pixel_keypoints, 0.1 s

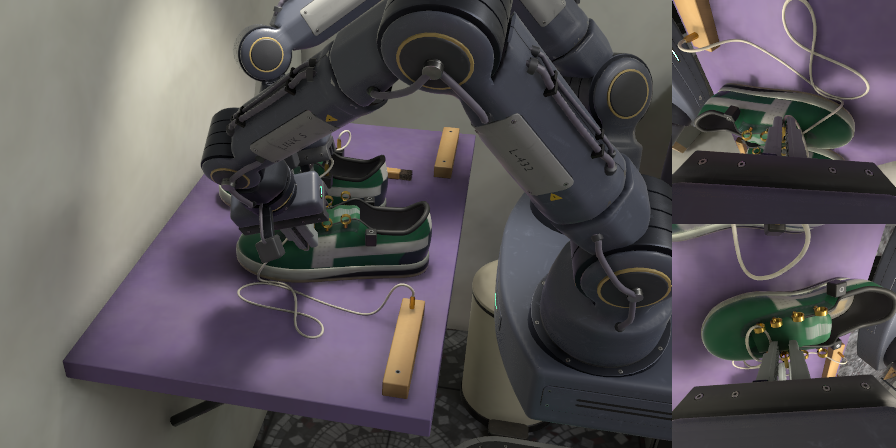R -38 -15 1059, 25 91 34, 95 -17 -25, 13. L -40 18 1024, 30 45 84, -95 17 25, 5. Base. Camera 645, 0 -84 -54

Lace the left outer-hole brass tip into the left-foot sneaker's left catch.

R447360493460485500483479500 L437466501463518505477515507
